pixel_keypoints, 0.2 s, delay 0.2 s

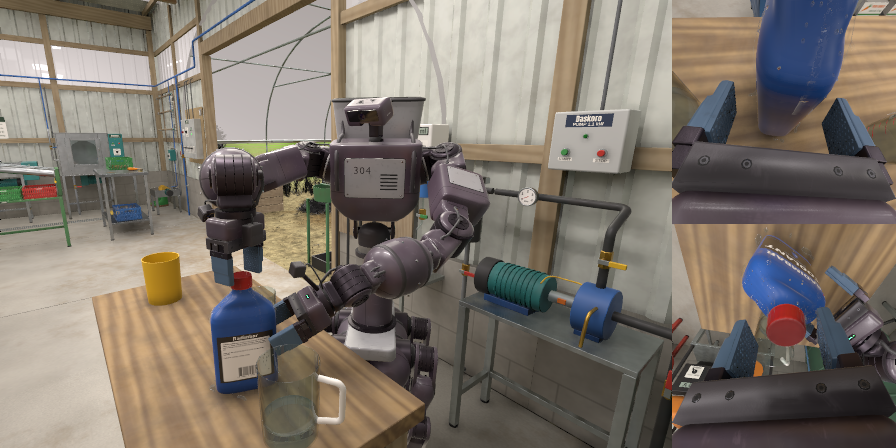R -176 86 657, -1 97 24, 49 -20 85, 62. L -120 207 704, -86 47 -18, -31 -23 92, 90. Camera 473, 0 -97 -24

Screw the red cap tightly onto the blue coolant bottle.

R399430482385539482418522484 L514585514457612513469650515
